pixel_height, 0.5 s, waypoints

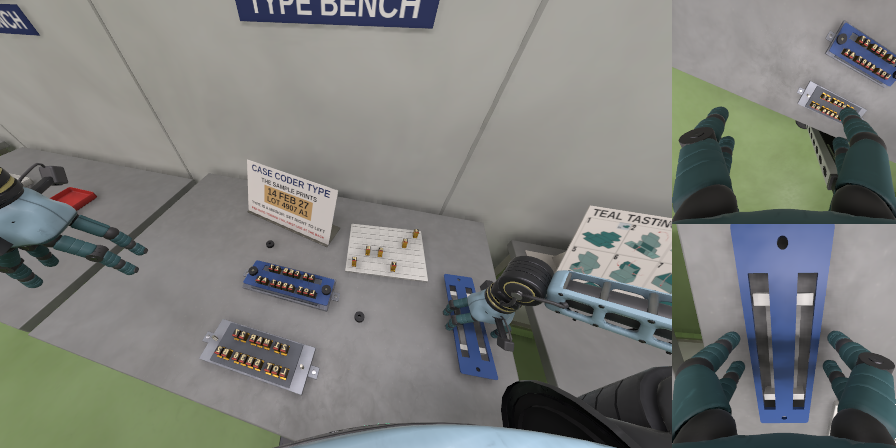R 340 587 196, 0 100 0, -99 0 17, 91, tips 19 -54 131, 19 54 131, -19 54 131, -19 -54 131. L -390 302 190, 0 100 0, 99 0 17, 112, tips 19 66 131, 19 -66 131, -19 -66 131, -19 66 131. Base. Camera 619, 0 74 67, 100 0 0

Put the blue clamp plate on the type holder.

R468323025500500500497t500505500i500495500m500495500r500505500 L086263317
